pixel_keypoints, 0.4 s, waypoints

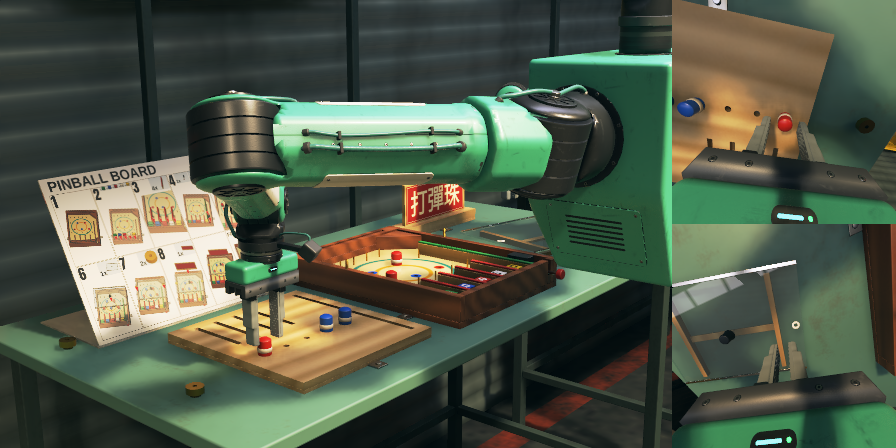R 388 -69 2045, 2 97 23, -82 15 -56, 14. L -110 168 1411, 2 97 23, -68 18 -71, 39. Base. Camera 519, -2 -97 -23

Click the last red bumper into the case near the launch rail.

R673373500 L425557501 B500500500
